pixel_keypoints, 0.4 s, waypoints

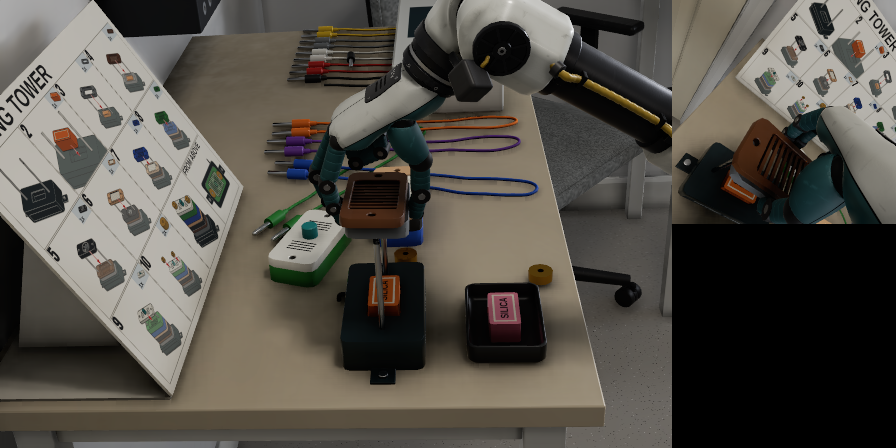R 38 -17 921, 8 82 56, -99 2 11, 53, tips 16 11 125, 24 79 125, 7 79 125, -10 43 56, -22 42 51. Base. Camera 1441, -8 -87 -50

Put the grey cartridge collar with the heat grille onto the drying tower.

R531274488560447491517449487t504520497i498489498m499487496r500500500l500500500 B500500500
